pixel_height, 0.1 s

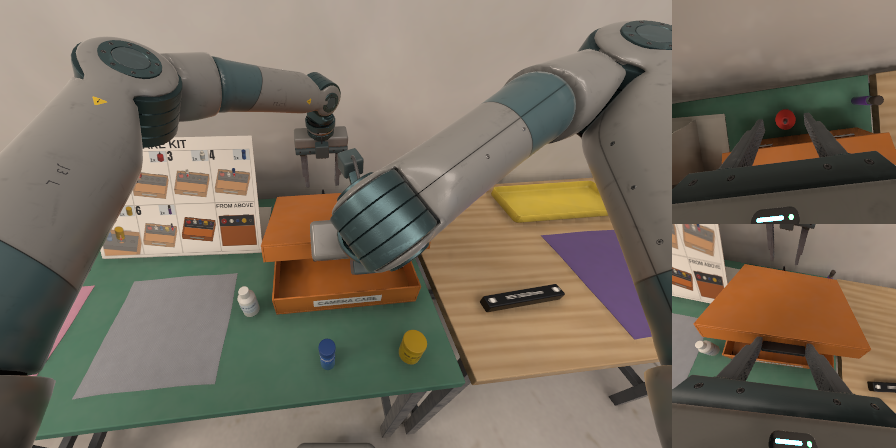R 25 368 320, -6 81 58, 99 -1 11, 80. L -40 449 650, -2 98 20, 99 0 11, 74. Base. Head 0 44. Camera 561, 0 69 72, 100 0 0

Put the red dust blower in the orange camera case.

R349247192500500500497 L322188084 B500500500 E499499
